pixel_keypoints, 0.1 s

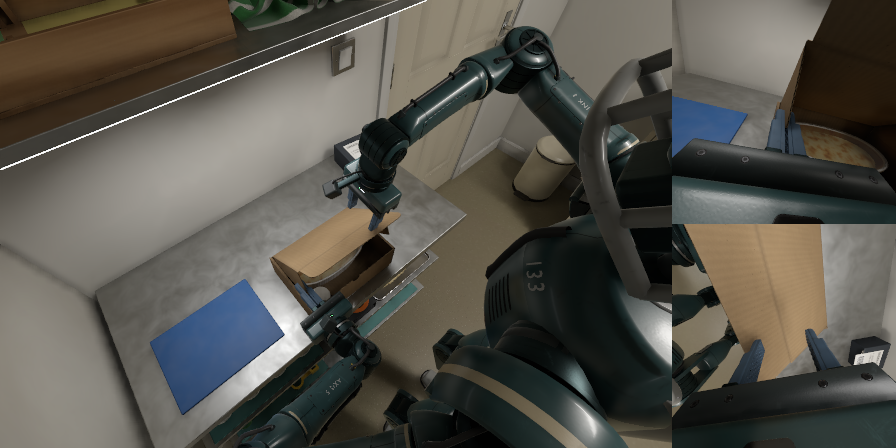R 58 -22 662, -8 49 87, -62 -70 34, 58. L -81 148 725, -65 -60 47, 76 -55 34, 1. Base. Camera 788, -2 -59 -81

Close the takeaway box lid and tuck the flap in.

R540445520541513517518476516 L498650500469588503460599499 B500500500
